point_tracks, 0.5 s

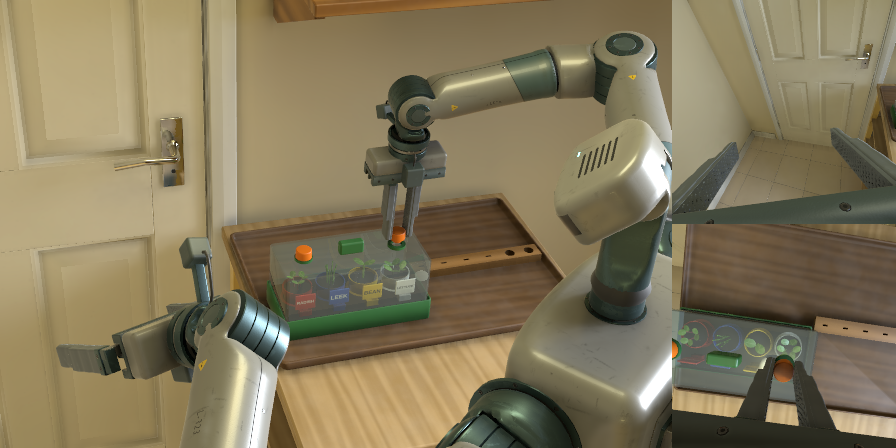R 107 9 1943, -6 79 61, 95 -13 27, 26. L -237 123 1246, -58 7 81, 77 -27 58, 128. Base. Camera 1248, 5 -83 -56
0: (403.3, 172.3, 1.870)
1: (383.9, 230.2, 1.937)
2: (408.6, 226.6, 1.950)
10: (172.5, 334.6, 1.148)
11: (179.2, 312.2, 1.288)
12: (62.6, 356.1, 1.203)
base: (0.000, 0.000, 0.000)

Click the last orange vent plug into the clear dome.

0: (402.2, 183.5, 1.882)
1: (389.9, 239.6, 1.953)
2: (400.6, 238.0, 1.958)
10: (172.6, 334.7, 1.148)
11: (179.4, 312.4, 1.288)
12: (62.7, 356.4, 1.203)
